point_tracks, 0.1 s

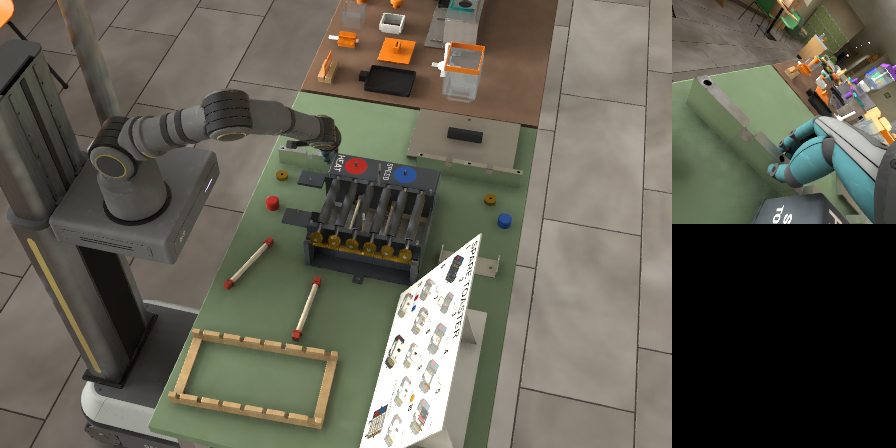R -16 -169 1988, 3 64 77, 23 -75 62, 9, tips 13 27 104, 18 49 105, 3 49 105. Base. Camera 1458, -3 -64 -77
0: (326.7, 120.6, 1.896)
1: (327.1, 159.9, 1.979)
2: (329.9, 151.8, 1.997)
3: (0.013, 0.027, 0.104)
4: (0.018, 0.049, 0.105)
5: (0.003, 0.049, 0.105)
base: (0.000, 0.000, 0.000)

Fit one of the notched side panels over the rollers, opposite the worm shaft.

0: (326.7, 120.6, 1.896)
1: (327.6, 158.6, 1.982)
2: (329.4, 153.0, 1.994)
3: (0.014, 0.042, 0.099)
4: (0.017, 0.042, 0.102)
5: (0.003, 0.044, 0.103)
